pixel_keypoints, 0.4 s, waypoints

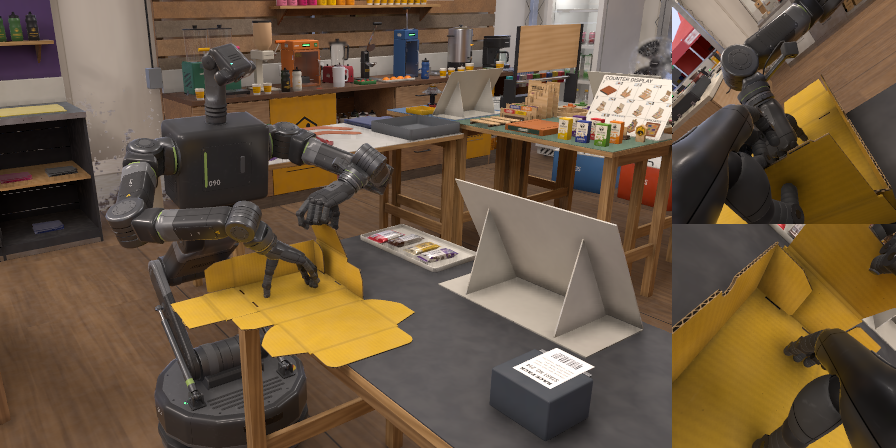R -115 153 1499, 5 95 32, 85 -21 49, 96, tips 15 -11 122, 21 104 125, 4 105 125, -13 105 122, -28 103 103. L -50 20 1525, -21 96 16, 79 7 62, 28, tips 15 -17 106, 16 -77 107, 6 -44 75, -10 -40 66, -22 -39 60. Base. Camera 643, -2 -95 -32

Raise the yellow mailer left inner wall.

R449533504432610506470594503t500505501i500501500m501497502l500500500 L478467498470537491457534494t501500499i500500501m500500499r500500499l500500499 B500500500
